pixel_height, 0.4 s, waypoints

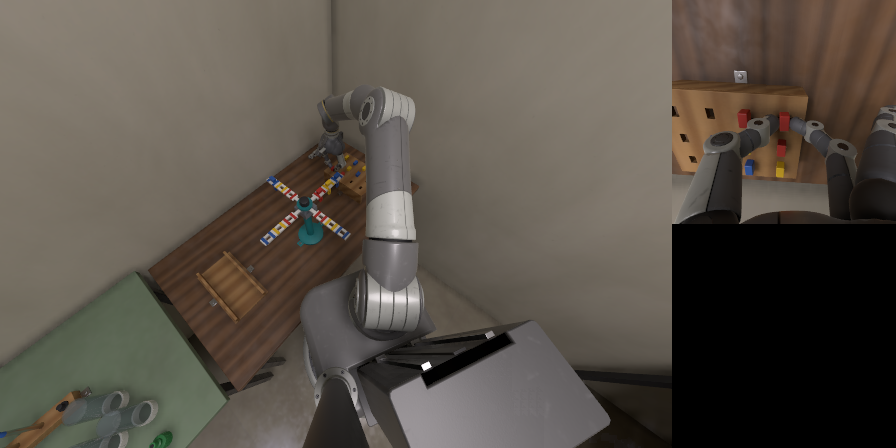R -12 779 773, 3 100 -2, -75 3 66, 13, tips 0 -19 176, 30 122 159, 0 18 178, -30 125 156. Base. Camera 868, 0 86 50, 100 0 0

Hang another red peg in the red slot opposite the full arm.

R332166088499500500487t500513495i500499501m500481492r500495504 B500500500
